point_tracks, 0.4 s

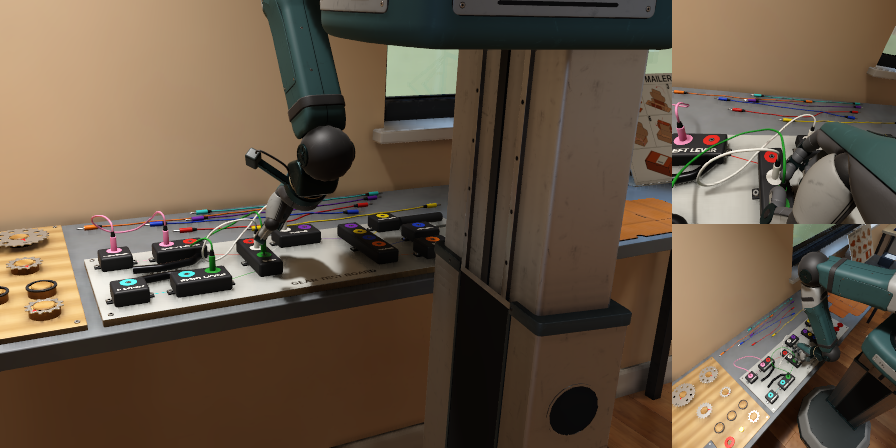R -121 26 1106, -51 80 31, 9 -31 95, 4, tips 20 32 106, 19 58 108, 7 45 63. Base. Camera 426, 2 -95 -31
0: (296.7, 178.2, 1.069)
1: (258.6, 241.5, 1.095)
2: (261.6, 236.5, 1.118)
3: (0.020, 0.032, 0.106)
4: (0.019, 0.058, 0.108)
5: (0.007, 0.045, 0.063)
base: (0.000, 0.000, 0.000)

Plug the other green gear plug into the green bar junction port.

0: (296.0, 177.3, 1.069)
1: (258.9, 240.7, 1.096)
2: (261.3, 236.8, 1.115)
3: (0.018, 0.035, 0.106)
4: (0.019, 0.053, 0.108)
5: (0.006, 0.044, 0.075)
